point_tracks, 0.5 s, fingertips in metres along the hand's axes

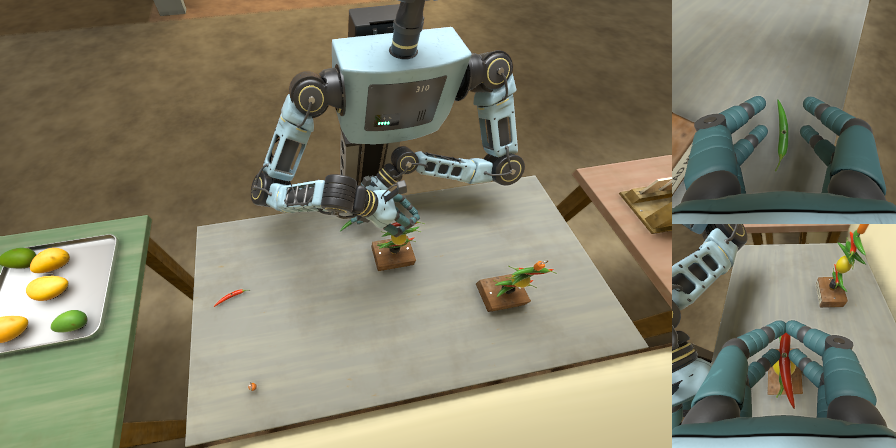R 178 -15 764, 78 20 59, 16 84 -51, 0, tips 19 -4 131, 19 9 131, -19 13 132, -19 -12 131. L 51 -32 961, -66 68 31, -54 -72 43, 38, tips 18 27 131, 19 -27 131, -19 -27 131, -19 27 131. Base. Camera 1719, 0 -52 -86
0: (372.7, 205.1, 0.693)
1: (406.1, 213.4, 0.769)
2: (408.4, 220.2, 0.758)
3 thumb: (0.019, -0.004, 0.131)
4 index: (0.019, 0.009, 0.131)
5 middle: (-0.019, 0.013, 0.132)
6 ring: (-0.019, -0.012, 0.131)
10: (378.8, 184.4, 0.923)
11: (346.3, 206.0, 0.973)
12: (356.9, 219.2, 0.948)
13 thumb: (0.018, 0.027, 0.131)
14 index: (0.019, -0.027, 0.131)
15 middle: (-0.019, -0.027, 0.131)
16 ring: (-0.019, 0.027, 0.131)
base: (0.000, 0.000, 0.000)

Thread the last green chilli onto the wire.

0: (371.5, 210.7, 0.713)
1: (404.2, 218.2, 0.789)
2: (406.4, 225.0, 0.778)
3 thumb: (0.019, -0.002, 0.130)
4 index: (0.019, 0.006, 0.129)
5 middle: (-0.019, 0.007, 0.130)
6 ring: (-0.019, -0.007, 0.130)
10: (377.0, 188.5, 0.942)
11: (346.1, 210.9, 0.988)
12: (354.7, 221.5, 0.967)
13 thumb: (0.018, 0.023, 0.131)
14 index: (0.019, -0.022, 0.131)
15 middle: (-0.019, -0.022, 0.131)
16 ring: (-0.019, 0.022, 0.131)
